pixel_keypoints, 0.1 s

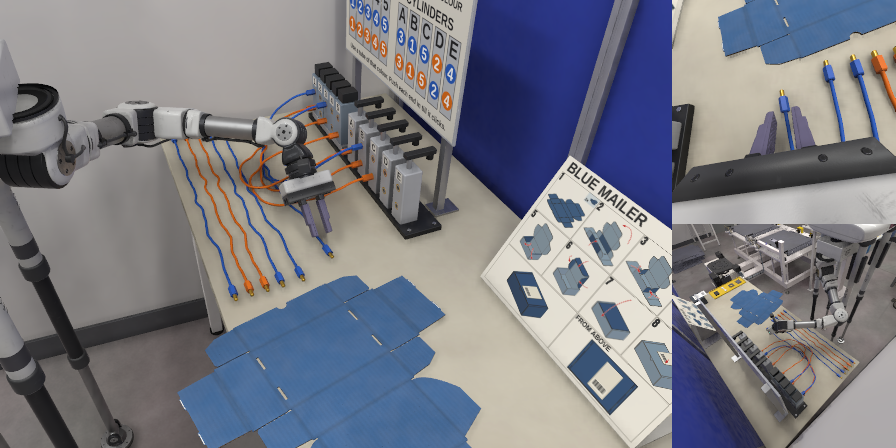R -33 12 1260, 31 95 -4, -90 28 -34, 22. Base. Camera 847, 0 -78 -63

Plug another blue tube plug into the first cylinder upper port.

R471442495497515495479523495 B500500500
